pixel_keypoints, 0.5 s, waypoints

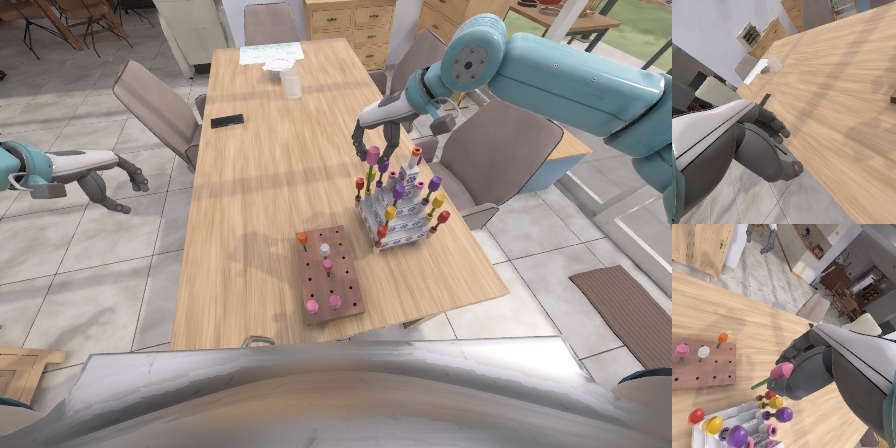R 77 -141 471, 0 54 84, -89 -38 25, 20, tips 16 28 125, 20 64 125, 4 63 125. L -414 -55 455, 0 54 84, -7 84 -54, 41, tips 15 -19 124, 21 -75 126, 4 -75 125. Base. Head -2 57. Camera 671, 0 -54 -84

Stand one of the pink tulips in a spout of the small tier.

R596238484581343492569338484t500512498i500494498m501495499 L239386501287478496306439504t500500500i500499500m500499500
